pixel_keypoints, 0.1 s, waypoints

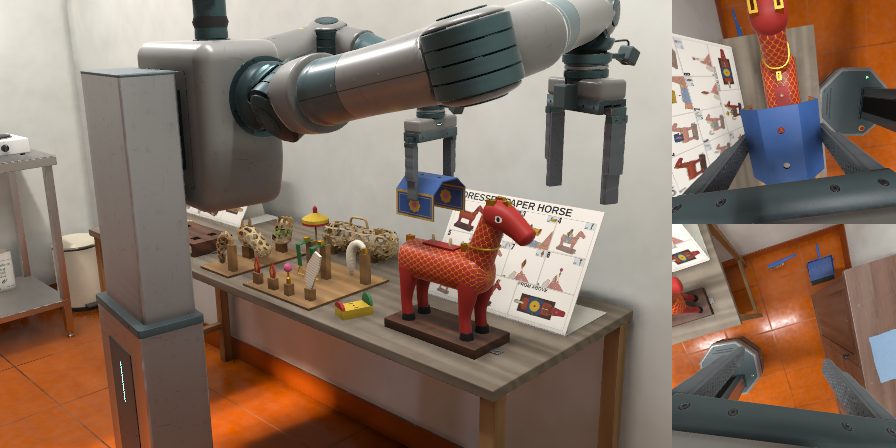R 377 -58 1139, 4 96 26, 31 24 -92, 128. L 215 -77 1671, 4 96 27, -74 21 -64, 112. Base. Camera 1427, -4 -96 -26

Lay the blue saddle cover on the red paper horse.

R745327501713430500773457501 L593370501575456502611441499 B499478500
